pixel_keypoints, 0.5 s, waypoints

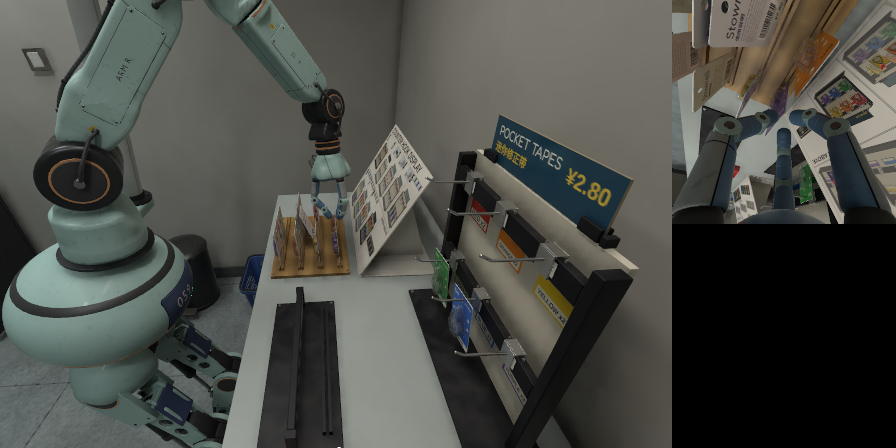R -1 -29 816, 11 93 34, 99 -12 -1, 16, tips 0 -17 147, 14 8 147, -14 8 147. Base. Camera 530, -2 -85 -53

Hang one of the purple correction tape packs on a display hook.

R493422510491494508508490508t500500499i501500500m499500500 B500500500
